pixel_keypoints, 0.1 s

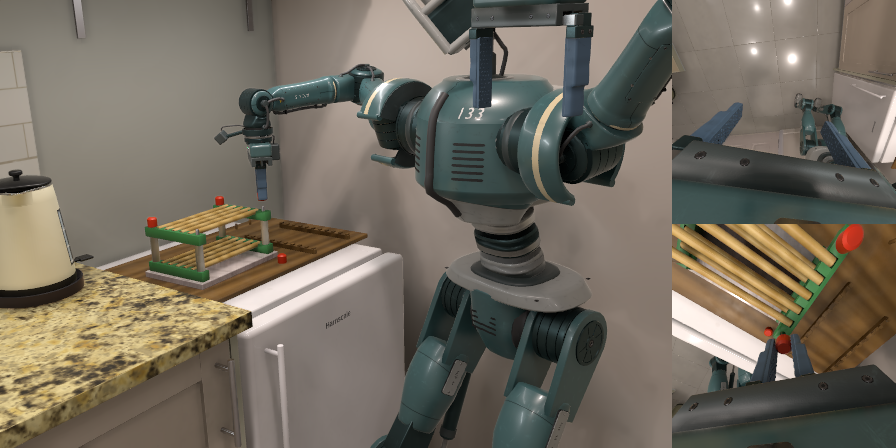R -171 -71 1644, 4 96 27, -19 -26 95, 20. L 195 -128 733, 4 96 27, -56 -20 81, 110. Base. Camera 535, -4 -96 -27

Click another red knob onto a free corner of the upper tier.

R422379500426459503426454497 L690138500 B500500500
